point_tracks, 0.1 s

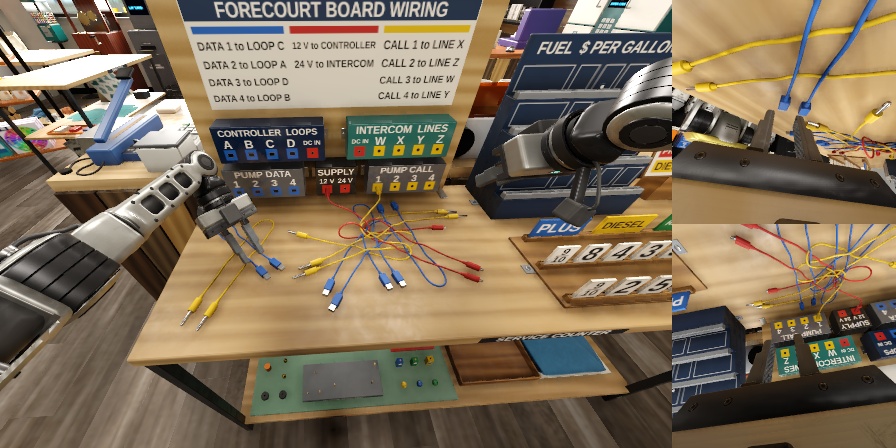R 272 -78 423, -9 13 99, -99 9 -10, 28. L -188 66 546, 47 86 20, 68 -50 54, 27. Base. Head -8 43. Camera 470, 0 -73 -68
0: (561.7, 148.3, 0.305)
1: (504.8, 177.0, 0.426)
2: (479.1, 179.0, 0.421)
10: (220.2, 205.5, 0.522)
11: (259.6, 246.5, 0.558)
12: (241.3, 258.5, 0.533)
base: (0.000, 0.000, 0.000)
head: (-0.135, 0.750)

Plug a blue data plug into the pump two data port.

10: (224.8, 212.1, 0.523)
11: (263.9, 252.5, 0.560)
12: (245.8, 264.7, 0.534)
head: (-0.135, 0.747)
